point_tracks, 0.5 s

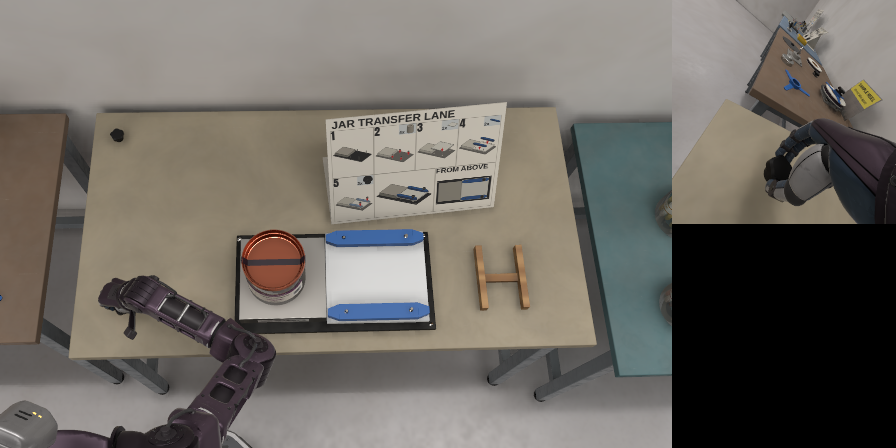R -492 192 1576, -2 38 93, -95 -31 10, 27, tips 12 19 104, 20 58 105, 5 59 105, -8 34 48, -18 34 43. Base. Camera 1608, 3 -38 -93
0: (105.0, 291.9, 1.465)
1: (129.5, 310.1, 1.574)
2: (110.5, 303.4, 1.579)
3: (0.012, 0.019, 0.104)
4: (0.020, 0.058, 0.105)
5: (0.005, 0.059, 0.105)
6: (-0.008, 0.034, 0.048)
7: (-0.018, 0.034, 0.043)
base: (0.000, 0.000, 0.000)

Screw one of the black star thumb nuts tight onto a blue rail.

0: (107.6, 251.2, 1.451)
1: (136.0, 270.7, 1.558)
2: (123.4, 266.7, 1.566)
3: (0.013, 0.030, 0.102)
4: (0.019, 0.052, 0.104)
5: (0.005, 0.053, 0.103)
7: (-0.018, 0.035, 0.043)
